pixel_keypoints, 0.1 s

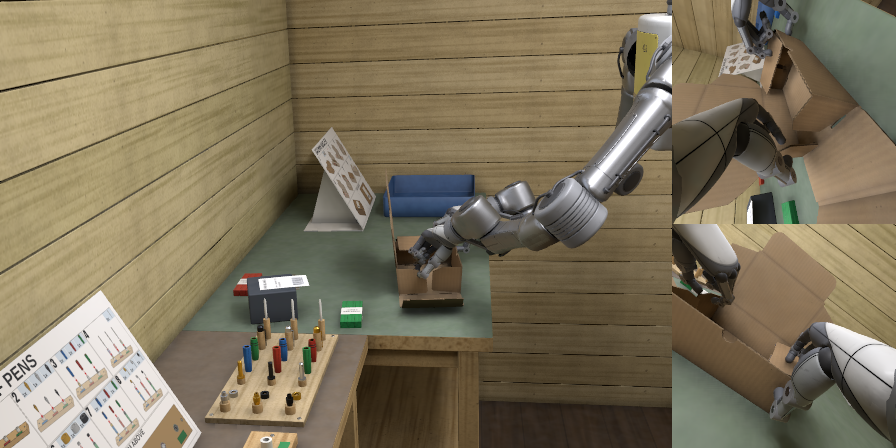R 295 60 2148, -46 85 23, -88 -44 -16, 28, tips 15 21 122, 16 82 123, 7 47 80, -11 43 71. L 197 120 1948, -58 79 17, 14 30 -94, 9, tips 17 -33 122, 18 -70 124, 7 -47 80, -11 -44 71. Base. Camera 720, -5 -96 -27

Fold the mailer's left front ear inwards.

R630478501615540501602530502t500500500i500496501m500500500r500500500 L606522502578582504575578501t501495500i500506500m500500501r500500500 B500500500
